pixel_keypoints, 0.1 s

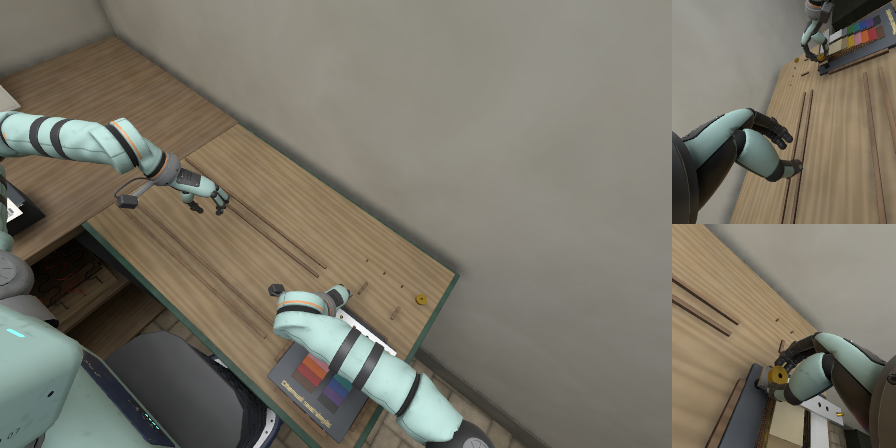R -11 184 682, -12 51 85, 78 -48 40, 23, tips 12 22 104, 20 57 105, 5 57 105. L -277 -32 661, -11 51 85, -99 5 -16, 25, tips 13 -21 104, 20 -58 105, 5 -58 105. Base. Camera 1599, 11 -51 -85

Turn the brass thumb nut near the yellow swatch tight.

R501594500487634494500608504t501499500i500502500m500502500 L357423499360477498386476500t500500500m500500500 B500500500
